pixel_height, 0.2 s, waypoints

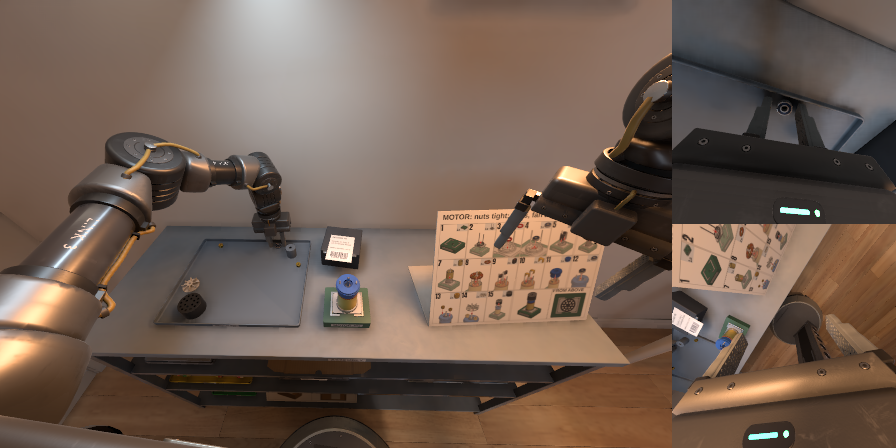R 299 250 195, 0 100 0, 70 0 -71, 110. L -202 570 526, 0 100 0, 100 0 7, 34. Base. Camera 590, 0 67 74, 100 0 0

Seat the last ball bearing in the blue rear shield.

R549261340 L277242019500500500466
